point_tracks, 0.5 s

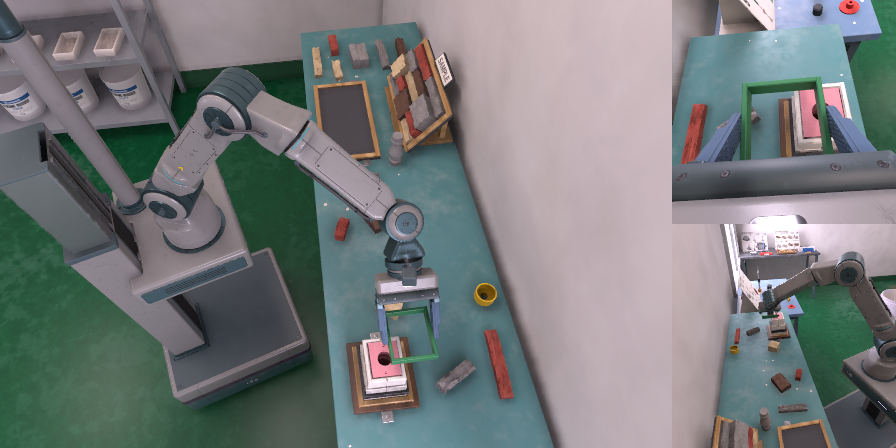R 141 209 859, 11 97 20, -99 12 -2, 87. Base. Camera 1019, -4 -54 -84
0: (403.8, 272.9, 0.835)
1: (436.5, 329.3, 0.860)
2: (381.2, 336.1, 0.858)
base: (0.000, 0.000, 0.000)

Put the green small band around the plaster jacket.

0: (379.9, 293.2, 0.832)
1: (409.6, 350.1, 0.857)
2: (359.2, 355.4, 0.855)
